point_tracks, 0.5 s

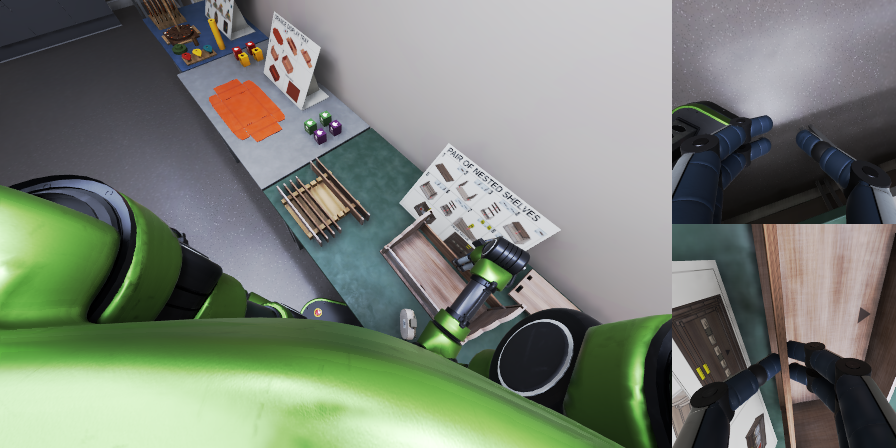R 432 131 777, -17 38 91, -82 45 -34, 1, tips 0 -10 144, 12 9 146, -12 9 146. L -482 98 726, -18 37 91, -25 -91 32, 22, tips 0 20 145, 12 -19 147, -12 -19 147. Base. Camera 861, 0 -42 -91
0: (486.9, 251.8, 0.667)
1: (461.5, 259.2, 0.780)
2: (457.7, 262.3, 0.773)
3: (0.000, -0.010, 0.144)
4: (0.012, 0.009, 0.146)
5: (-0.012, 0.009, 0.146)
10: (167.3, 242.7, 0.616)
11: (185.8, 247.3, 0.732)
12: (186.4, 259.6, 0.719)
13: (0.000, 0.020, 0.145)
14: (0.012, -0.019, 0.147)
15: (-0.012, -0.019, 0.147)
base: (0.000, 0.000, 0.000)

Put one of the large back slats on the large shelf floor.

0: (478.4, 256.2, 0.706)
1: (455.4, 262.7, 0.819)
2: (451.8, 265.5, 0.812)
3: (0.000, 0.008, 0.136)
4: (0.012, -0.008, 0.139)
5: (-0.012, -0.006, 0.139)
10: (167.4, 242.7, 0.616)
11: (185.9, 247.2, 0.732)
12: (186.4, 259.6, 0.719)
14: (0.012, -0.018, 0.146)
15: (-0.012, -0.019, 0.146)
